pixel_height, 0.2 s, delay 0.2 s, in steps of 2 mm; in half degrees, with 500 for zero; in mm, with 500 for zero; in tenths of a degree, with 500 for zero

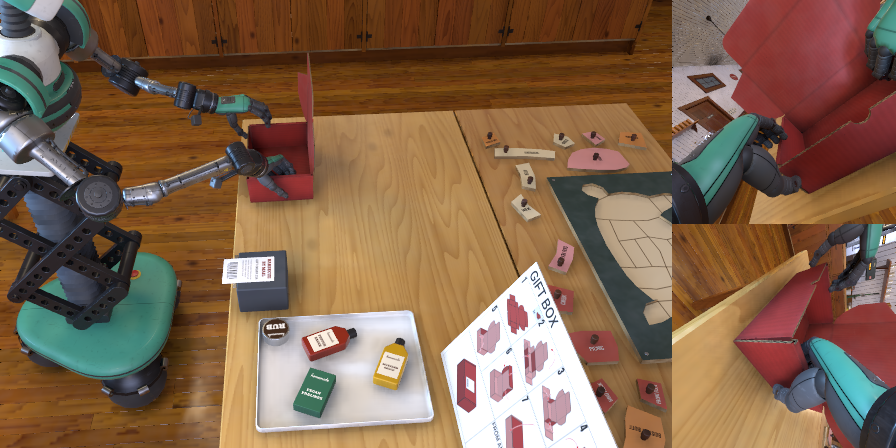R -144 1063 1329, 56 83 -3, -7 8 99, 14, tips 16 33 123, 21 62 125, 4 61 125, -13 58 121, -28 59 109. L -239 1017 1562, 46 88 13, -87 47 -10, 61, tips 15 -9 125, 21 -84 125, 3 -86 125, -12 -84 122, -27 -86 109. Base. Camera 1892, 0 66 75, 100 1 0

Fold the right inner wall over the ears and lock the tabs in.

R285192412494502525486t501506499i500496498m500498500r500500500l500500500 L255131432500500503485t500499500i500500500m501511500r499500500l500501500 B500500500
